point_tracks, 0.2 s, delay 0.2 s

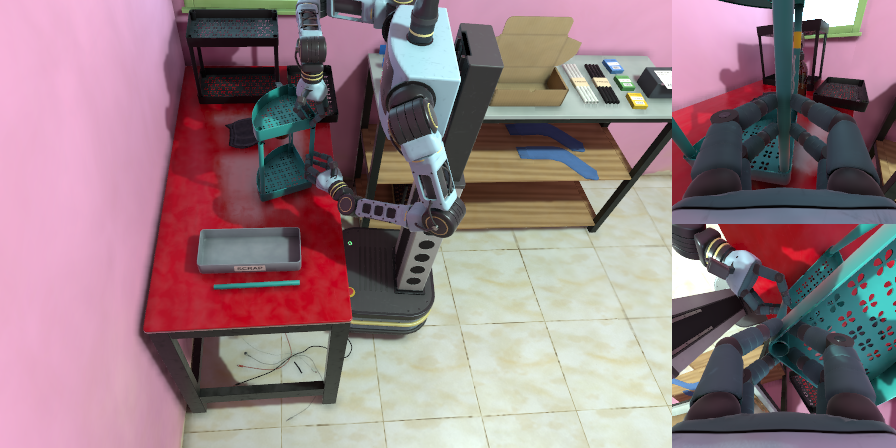R -73 -313 1459, -5 66 75, -95 -27 17, 0, tips 19 -8 129, 19 8 130, -19 10 130, -19 -7 130. L -78 -205 1583, -57 -68 46, 82 -41 41, 8, tips 19 12 129, 19 -12 131, -19 -12 130, -19 12 130. Base. Camera 1266, 6 -61 -79
0: (311.0, 81.9, 1.369)
1: (313.7, 118.0, 1.457)
2: (307.2, 116.4, 1.461)
3: (0.019, -0.008, 0.129)
4: (0.019, 0.008, 0.130)
5: (-0.019, 0.010, 0.130)
6: (-0.019, -0.007, 0.130)
10: (331.9, 183.1, 1.527)
11: (314.3, 157.5, 1.588)
12: (307.1, 160.6, 1.577)
13: (0.019, 0.012, 0.129)
14: (0.019, -0.012, 0.131)
15: (-0.019, -0.012, 0.130)
16: (-0.019, 0.012, 0.130)
base: (0.000, 0.000, 0.000)

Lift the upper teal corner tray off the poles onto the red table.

0: (310.6, 83.4, 1.372)
1: (313.4, 119.2, 1.461)
2: (307.0, 117.7, 1.465)
3: (0.019, -0.001, 0.125)
4: (0.019, -0.004, 0.124)
5: (-0.019, -0.002, 0.124)
6: (-0.019, 0.005, 0.124)
10: (331.9, 182.4, 1.524)
11: (313.2, 157.7, 1.585)
12: (307.9, 159.9, 1.577)
13: (0.019, 0.004, 0.126)
14: (0.019, 0.001, 0.126)
15: (-0.019, 0.001, 0.125)
16: (-0.019, -0.001, 0.125)
